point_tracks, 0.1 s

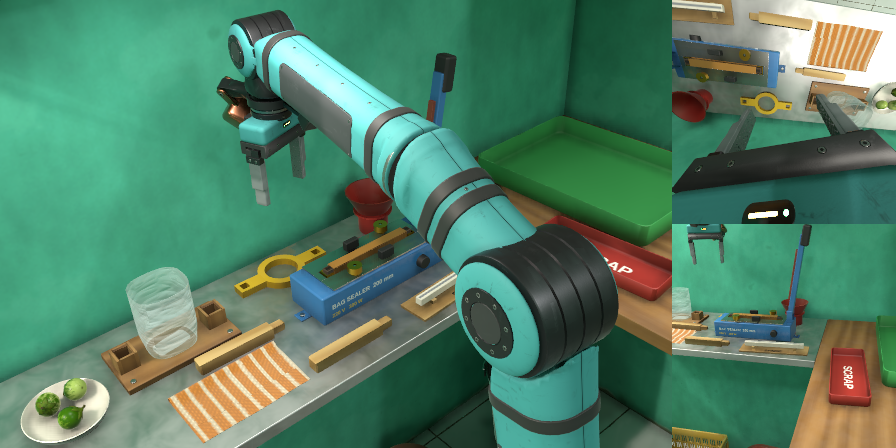R -86 -64 1132, 7 84 53, -53 48 -70, 86. Camera 1656, -7 -84 -53
0: (271.6, 111.8, 1.068)
1: (299.4, 167.9, 1.168)
2: (260.2, 197.8, 1.095)

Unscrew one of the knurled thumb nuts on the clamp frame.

0: (287.3, 125.7, 1.083)
1: (314.1, 184.0, 1.172)
2: (275.3, 205.7, 1.122)
